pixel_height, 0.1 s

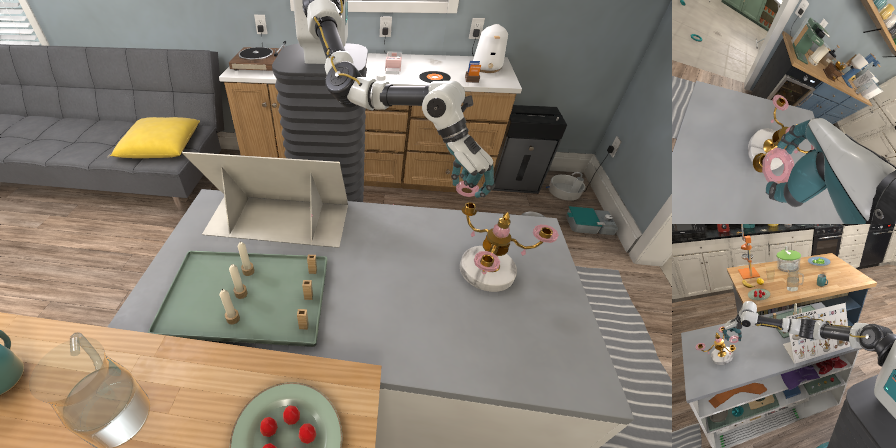R 318 589 768, 0 100 0, 75 0 -66, 48, tips 16 12 124, 24 74 126, 7 75 125, -10 43 56, -22 41 51. Base. Camera 798, -2 68 74, 100 3 0

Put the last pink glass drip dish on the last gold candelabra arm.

R469187207500502500486t501522497i499490498m500488496r500500500l500500500
